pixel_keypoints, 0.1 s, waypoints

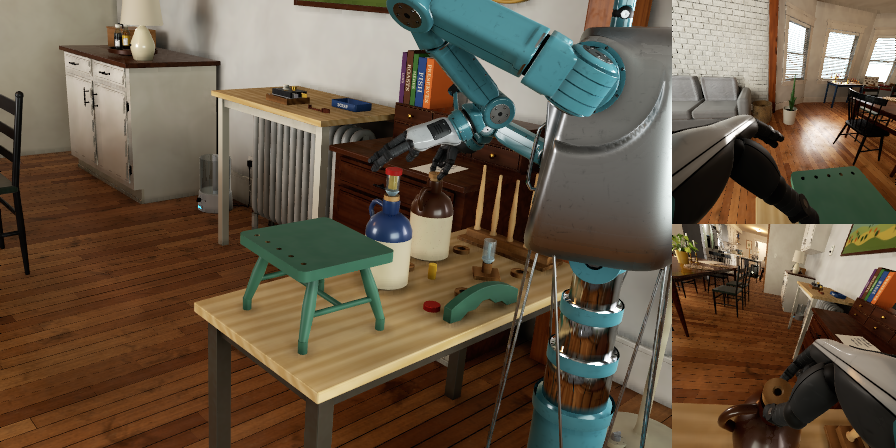R 298 -151 2032, -50 85 14, -30 -32 90, 23, tips 15 19 124, 15 69 125, 6 45 63. L 117 -132 1395, -59 48 65, 68 -15 72, 96, tips 15 12 123, 21 -106 124, 4 -106 125. Base. Camera 763, 5 -94 -33

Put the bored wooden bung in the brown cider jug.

R620373501601427504597423497t501514497i502487497m500500500 B500499500
